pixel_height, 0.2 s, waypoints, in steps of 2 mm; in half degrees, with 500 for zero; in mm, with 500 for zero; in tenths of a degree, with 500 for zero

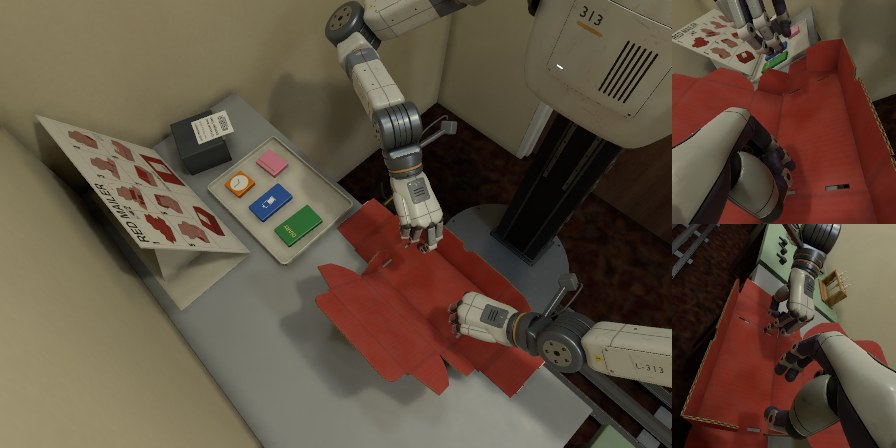R 100 781 390, -9 99 -13, 43 -8 -90, 37, tips 15 21 124, 24 73 125, 6 73 125, -10 40 66, -22 39 60. L 187 867 250, -15 98 16, 85 21 -48, 0, tips 21 -44 81, 17 -48 125, 6 -43 75, -10 -40 67, -22 -39 60. Base. Camera 1725, -7 88 47, 100 8 0

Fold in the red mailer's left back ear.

R425242471502487508485t501514497i499493498m500493498r500501498l501500498 L477324431523482490500t500500500i500500500m500500500r500500500l500500500 B500500500
